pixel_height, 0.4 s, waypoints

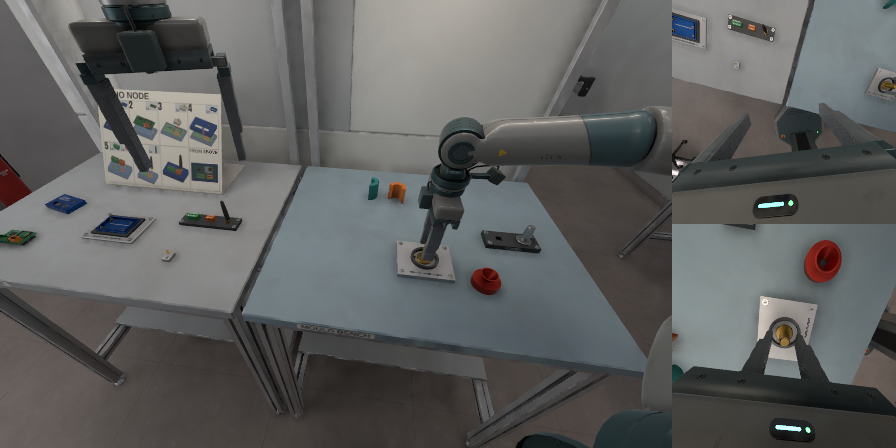R 214 466 437, 0 100 0, -15 0 -99, 42. L -217 197 375, 0 100 0, 97 0 25, 128. Camera 518, 0 67 74, 100 0 0

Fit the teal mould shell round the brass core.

R422223096500541500502 L192155321500500500500
